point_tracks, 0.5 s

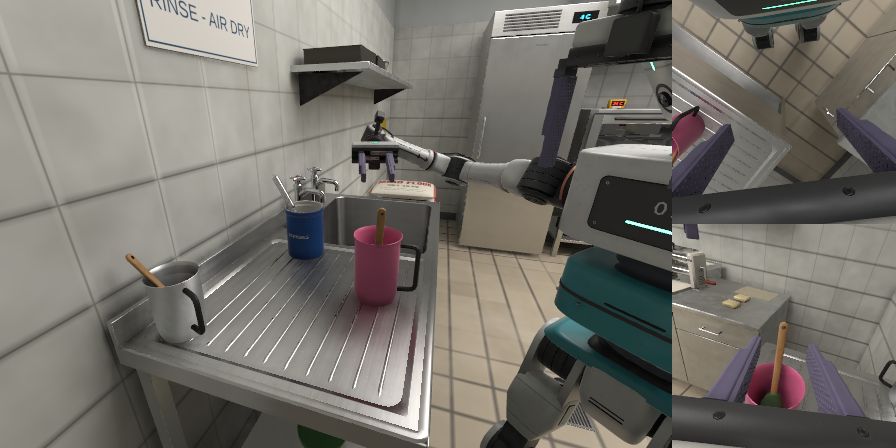R 102 -117 731, -5 60 -80, -100 -1 6, 56. L 341 -73 380, 1 93 37, 45 33 -83, 128. Camera 459, -1 -93 -37
0: (374.1, 154.6, 0.827)
1: (392.5, 175.0, 0.728)
2: (361.0, 174.9, 0.733)
10: (638.6, 58.3, 0.336)
11: (686.8, 177.2, 0.319)
12: (544.0, 156.9, 0.442)

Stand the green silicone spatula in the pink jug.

done
